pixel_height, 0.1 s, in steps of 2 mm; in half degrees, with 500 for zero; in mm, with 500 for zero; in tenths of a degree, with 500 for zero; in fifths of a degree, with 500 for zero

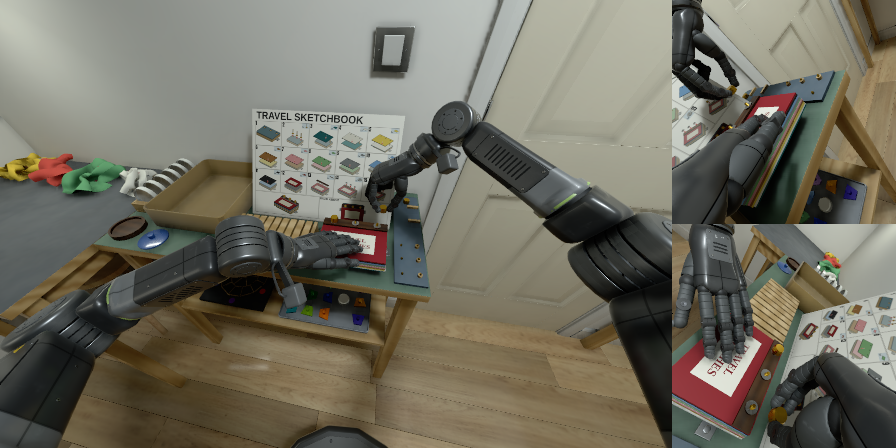R 112 345 430, 0 100 0, -97 0 23, 11, tips 15 32 124, 24 59 125, 6 59 125, -11 43 56, -22 42 51. L -30 424 284, 9 99 9, -78 12 -62, 30, tips 56 -104 75, 27 -143 97, 4 -153 102, -18 -145 98, -40 -123 85. Base. Head 4 33. Camera 1257, -1 68 73, 100 1 0

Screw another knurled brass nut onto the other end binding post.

R378209453500480500489t501510497i499494498m500496498r500500500l500500500 L323279411494500506485t500500500i500500500m499522519r500501501l500501501 B500500500
